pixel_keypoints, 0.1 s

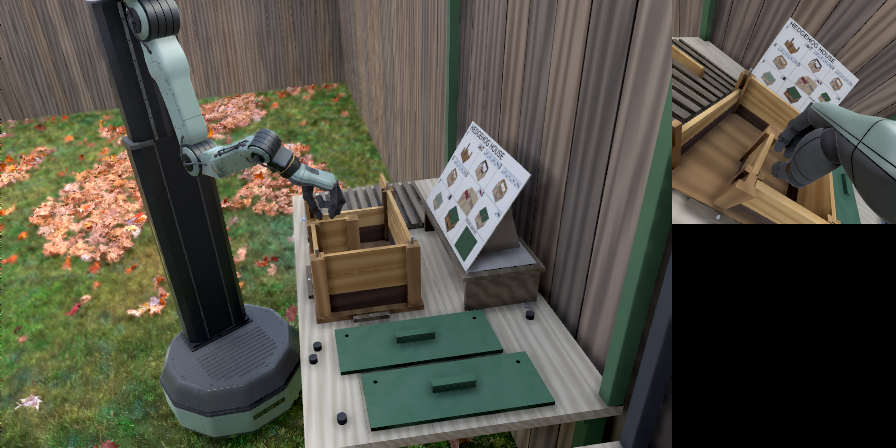R -31 -34 1442, 14 86 49, 98 -17 1, 15, tips 20 39 149, 31 74 150, 8 74 149, -13 49 78. Base. Camera 897, -9 -87 -49

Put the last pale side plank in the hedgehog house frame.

R489413531490470530501467530t500500500i500500500m500500500r500500502 B500500500
